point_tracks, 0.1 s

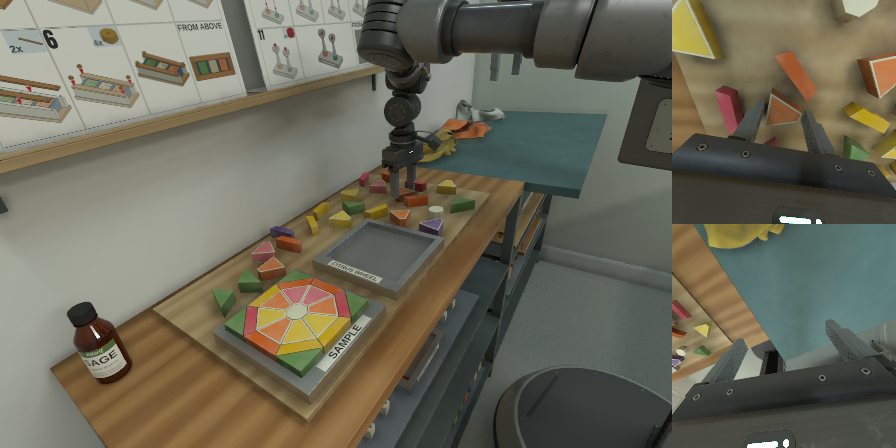R 496 -442 1027, 10 88 47, 77 -37 52, 110. L 179 -92 936, 9 88 47, -75 37 -55, 53. Base. Camera 420, -10 -88 -47
0: (510.0, 25.5, 0.970)
1: (492.4, 75.5, 0.993)
2: (515.5, 69.2, 1.061)
10: (401.9, 144.4, 0.879)
11: (393.1, 193.0, 0.916)
12: (410.7, 184.2, 0.956)
base: (0.000, 0.000, 0.000)

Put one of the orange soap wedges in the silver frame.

0: (510.3, 25.4, 0.970)
1: (492.6, 75.4, 0.992)
2: (515.7, 69.1, 1.060)
10: (402.1, 144.4, 0.879)
11: (393.3, 193.0, 0.916)
12: (410.9, 184.3, 0.956)
